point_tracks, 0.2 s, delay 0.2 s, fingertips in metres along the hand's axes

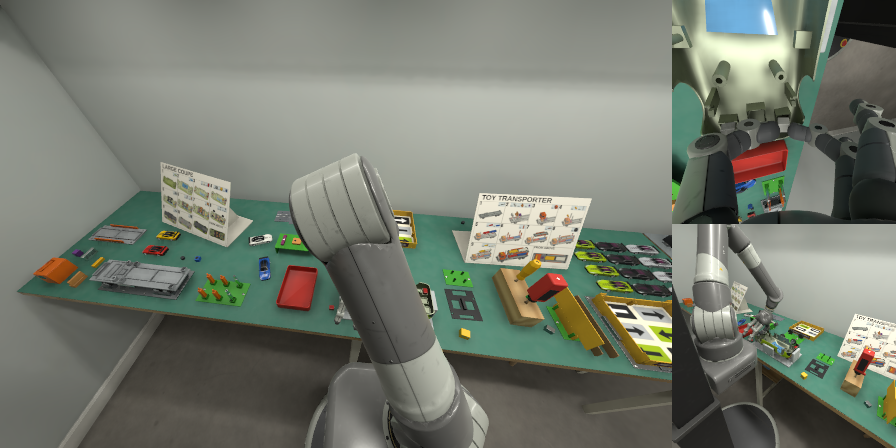R 48 253 771, -29 82 50, -12 48 -87, 9, tips 0 -17 158, 30 94 176, 0 14 160, -30 94 177. Base. Camera 810, 0 -70 -71
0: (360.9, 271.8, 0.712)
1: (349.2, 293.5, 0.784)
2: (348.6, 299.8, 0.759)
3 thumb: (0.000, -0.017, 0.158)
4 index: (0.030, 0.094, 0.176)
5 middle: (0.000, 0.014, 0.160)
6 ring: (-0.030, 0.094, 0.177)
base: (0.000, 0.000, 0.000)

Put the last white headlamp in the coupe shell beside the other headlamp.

0: (361.0, 271.9, 0.711)
1: (349.3, 293.8, 0.783)
2: (348.7, 299.7, 0.760)
4 index: (0.030, 0.094, 0.177)
